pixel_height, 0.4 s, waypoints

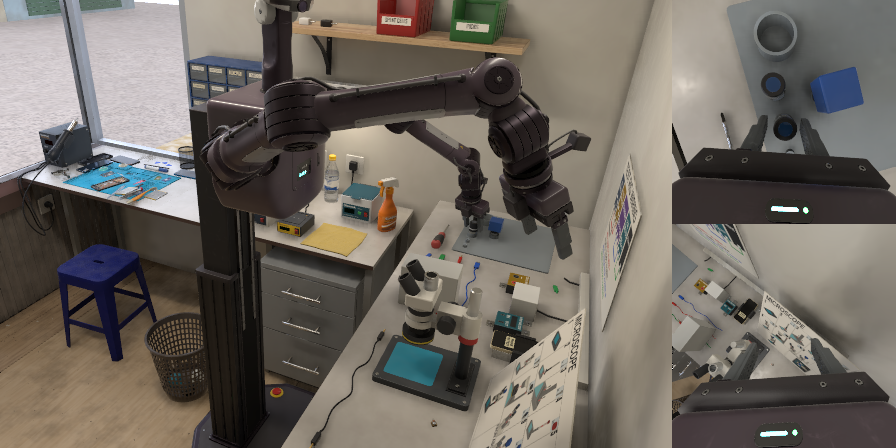R 359 407 757, 44 88 15, 32 0 -95, 76. L 521 858 1672, 25 94 24, 70 0 -72, 46. Base. Camera 904, 1 46 89, 100 -3 0

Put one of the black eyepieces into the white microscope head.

R545237496 L473225045500500500462 B500500500
